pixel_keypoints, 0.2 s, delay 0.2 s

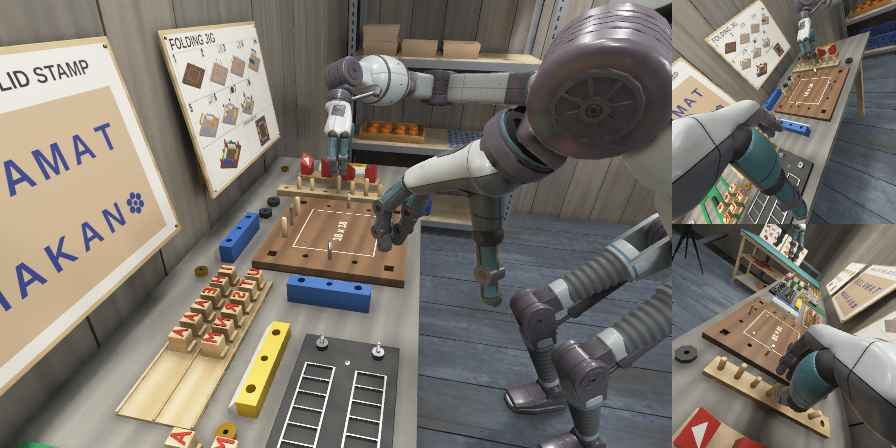R 10 -154 1043, -3 90 43, -20 42 -89, 20, tips 21 38 153, 33 78 155, 9 78 154. L 121 43 464, -1 87 49, 63 39 -67, 119, tips 22 14 152, 30 -130 154, 6 -130 154. Camera 479, 1 -87 -50

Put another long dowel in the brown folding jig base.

R504360514503423509501429517t500500500i501500500m500501500 L616412501
